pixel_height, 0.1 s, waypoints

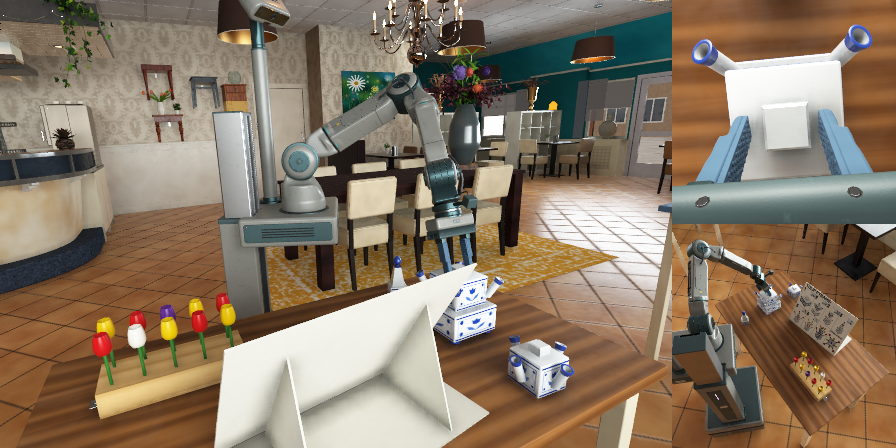R 279 326 836, 14 95 -30, -90 0 -43, 53. Base. Camera 487, -1 24 97, 100 4 0

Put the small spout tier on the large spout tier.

R457261173500500500500 B500500500
